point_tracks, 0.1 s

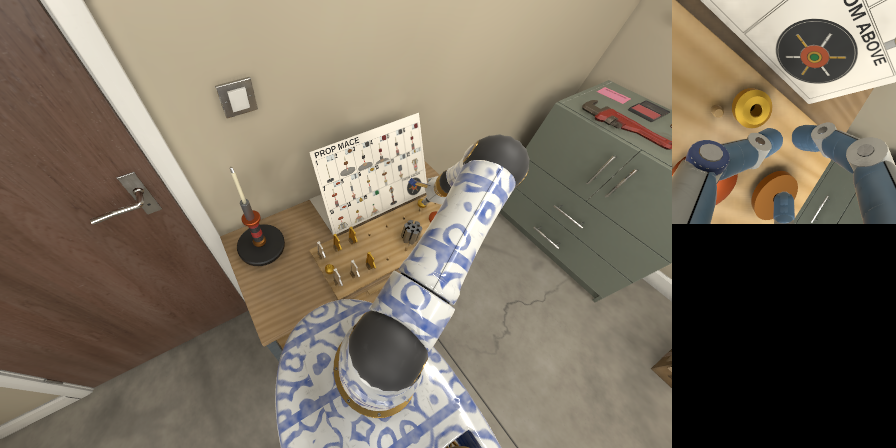R 342 -103 1055, 8 6 100, 72 -69 -2, 40, tips 0 -10 147, 14 8 146, -50 29 147. Base. Head -29 54. Camera 868, 0 -58 -81
0: (439.6, 188.4, 0.936)
1: (424.3, 200.0, 1.056)
2: (436.5, 188.4, 1.055)
3: (0.000, -0.010, 0.147)
4: (0.014, 0.008, 0.146)
5: (-0.050, 0.029, 0.147)
base: (0.000, 0.000, 0.000)
head: (-0.499, 0.948)

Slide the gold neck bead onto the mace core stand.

0: (438.0, 188.2, 0.936)
1: (422.9, 199.8, 1.056)
2: (435.0, 188.3, 1.055)
3: (0.000, -0.010, 0.146)
5: (-0.050, 0.029, 0.146)
head: (-0.498, 0.946)
